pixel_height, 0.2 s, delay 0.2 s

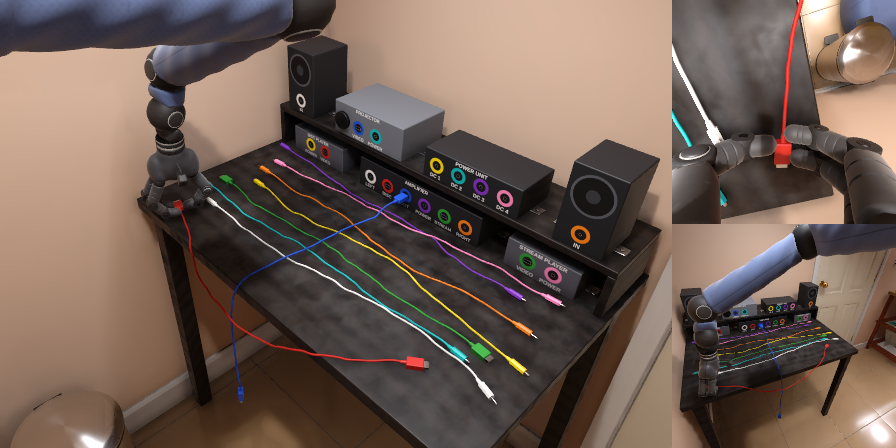R -362 772 1086, -7 99 8, -91 -3 -41, 12, tips 0 -20 158, 15 9 159, -15 18 159. Base. Camera 775, 1 60 80, 100 -1 0

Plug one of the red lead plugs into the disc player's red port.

R179208006500500500488t500517491i500488494m500487494 B500500500
